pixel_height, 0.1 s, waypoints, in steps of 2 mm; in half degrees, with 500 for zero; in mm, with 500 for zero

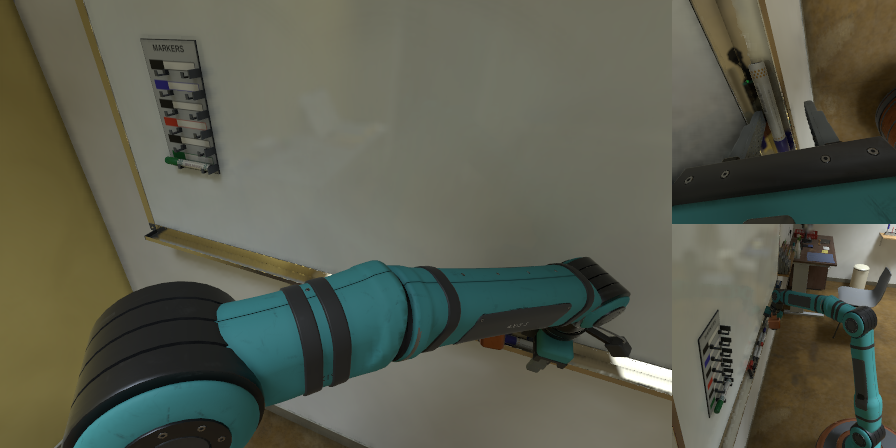R 398 553 431, 11 96 27, -37 29 -88, 51. Camera 1432, 0 52 86, 100 -1 0

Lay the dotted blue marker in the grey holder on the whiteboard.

R533351440501500499468
